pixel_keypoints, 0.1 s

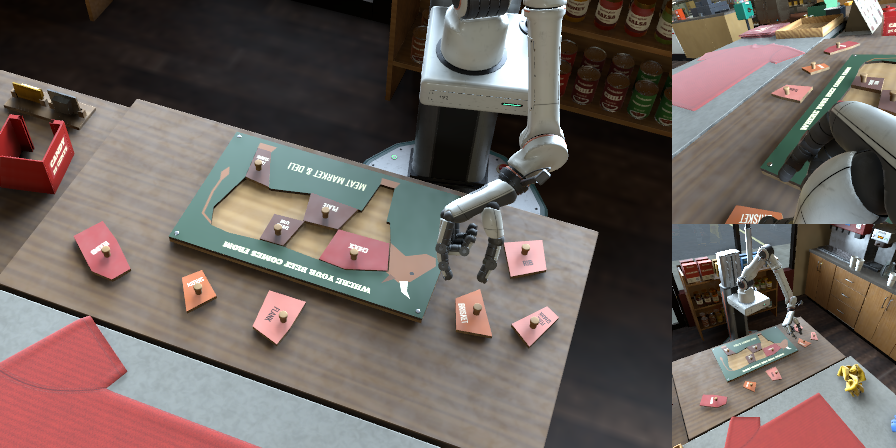R 258 95 1735, -7 99 10, -100 -8 6, 27, tips 21 33 177, 21 101 178, 9 62 105, -14 57 94, -31 56 84. Base. Camera 1487, 1 -63 -78

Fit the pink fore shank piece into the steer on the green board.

R642488496656576497630578494t500500500i500499500m500500500r500500500l500500500
